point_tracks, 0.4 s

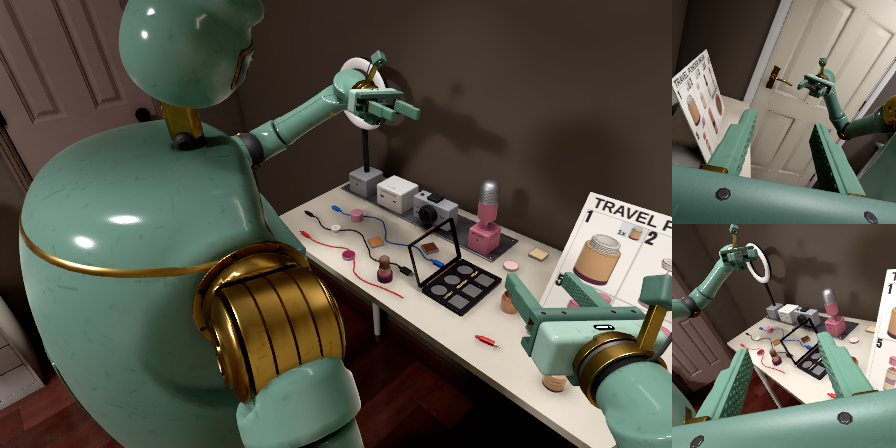R 244 72 509, -5 -44 90, 100 -1 6, 60. L 131 -216 849, 48 46 -75, -87 17 -46, 50. Base. Camera 704, -9 -83 -56
0: (604.3, 356.7, 0.401)
1: (509.0, 284.2, 0.506)
2: (574.7, 283.2, 0.511)
10: (368.6, 98.4, 0.939)
11: (387.1, 114.1, 0.833)
12: (415.5, 112.4, 0.866)
base: (0.000, 0.000, 0.000)

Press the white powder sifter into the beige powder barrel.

0: (610.6, 393.5, 0.476)
1: (528.0, 328.6, 0.587)
2: (586.6, 326.7, 0.587)
10: (347.6, 117.4, 0.973)
11: (380.4, 121.2, 0.870)
12: (396.3, 135.7, 0.925)
